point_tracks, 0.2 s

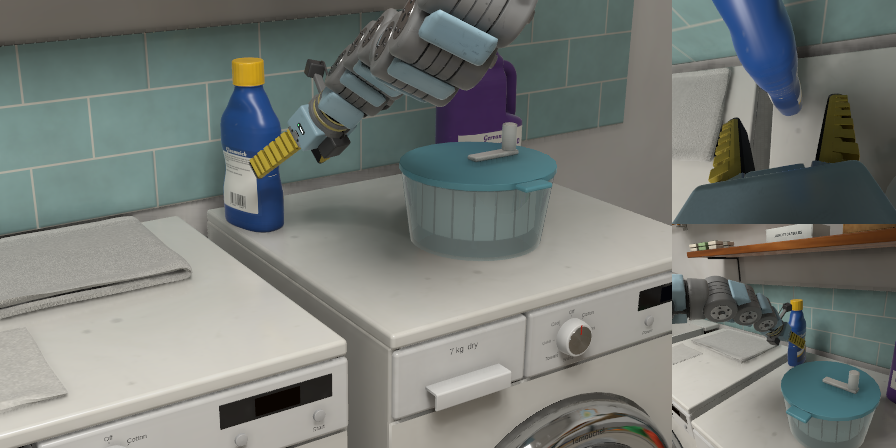R -75 -92 1504, -49 46 74, 73 -23 64, 92. Base. Camera 537, -1 -94 -34
0: (324.3, 119.8, 1.416)
1: (256.9, 169.6, 1.468)
2: (313.4, 155.5, 1.540)
base: (0.000, 0.000, 0.000)

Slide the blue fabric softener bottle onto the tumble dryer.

0: (340.5, 112.2, 1.387)
1: (271.2, 163.0, 1.440)
2: (328.2, 148.8, 1.512)
